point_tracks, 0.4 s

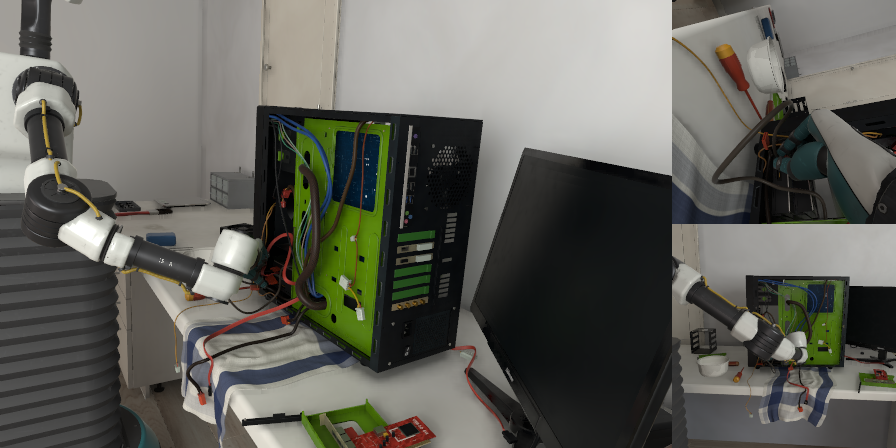R -171 128 1139, 38 63 67, -46 -51 73, 0, tips 14 39 126, 16 53 126, 6 45 63, -11 43 56, -22 42 51. Camera 1188, 6 -97 -21
0: (232.0, 247.9, 1.058)
1: (261.2, 282.2, 1.131)
2: (258.1, 277.0, 1.146)
3: (0.014, 0.039, 0.126)
4: (0.016, 0.053, 0.126)
5: (0.006, 0.045, 0.063)
6: (-0.011, 0.043, 0.056)
7: (-0.022, 0.042, 0.051)

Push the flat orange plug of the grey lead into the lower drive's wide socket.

0: (232.2, 248.3, 1.058)
1: (261.4, 282.6, 1.132)
2: (258.3, 277.4, 1.146)
3: (0.016, 0.052, 0.121)
4: (0.018, 0.040, 0.121)
5: (0.006, 0.044, 0.063)
